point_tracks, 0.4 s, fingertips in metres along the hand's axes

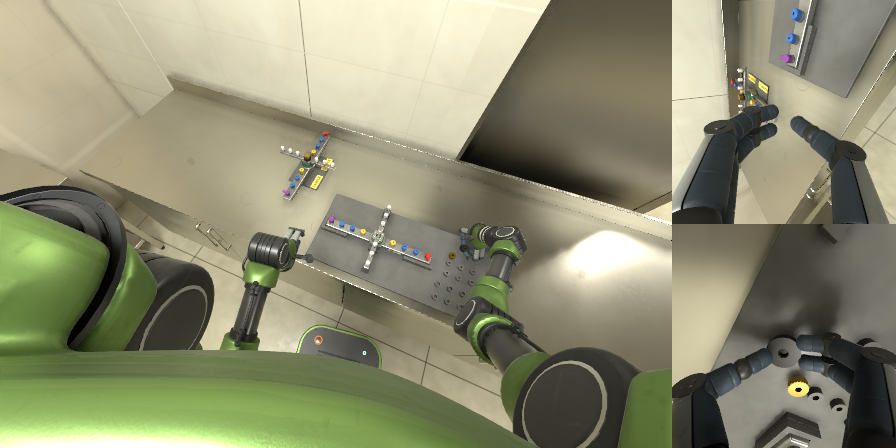R 516 100 986, 0 48 88, 26 85 -46, 23, tips 0 -20 128, 12 20 130, -12 21 130. L -125 48 803, 19 -35 92, -16 91 38, 13, tips 0 16 145, 12 -14 146, -12 -14 146. Base. Camera 941, 0 -47 -88
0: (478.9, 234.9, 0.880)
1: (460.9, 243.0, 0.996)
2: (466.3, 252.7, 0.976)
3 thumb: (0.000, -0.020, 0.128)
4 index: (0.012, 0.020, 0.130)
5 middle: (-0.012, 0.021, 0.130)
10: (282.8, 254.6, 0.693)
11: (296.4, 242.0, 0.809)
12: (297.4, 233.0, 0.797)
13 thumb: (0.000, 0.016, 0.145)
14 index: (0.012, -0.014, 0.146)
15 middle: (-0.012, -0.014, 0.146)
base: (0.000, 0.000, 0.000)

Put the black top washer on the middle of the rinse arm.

0: (460.8, 229.8, 0.857)
1: (444.7, 240.0, 0.970)
2: (448.5, 246.4, 0.957)
3 thumb: (0.000, -0.009, 0.122)
4 index: (0.012, 0.012, 0.126)
5 middle: (-0.012, 0.012, 0.126)
10: (282.7, 254.7, 0.692)
11: (296.3, 242.1, 0.809)
12: (297.3, 233.0, 0.796)
14 index: (0.012, -0.015, 0.147)
15 middle: (-0.012, -0.015, 0.147)
base: (0.000, 0.000, -0.001)
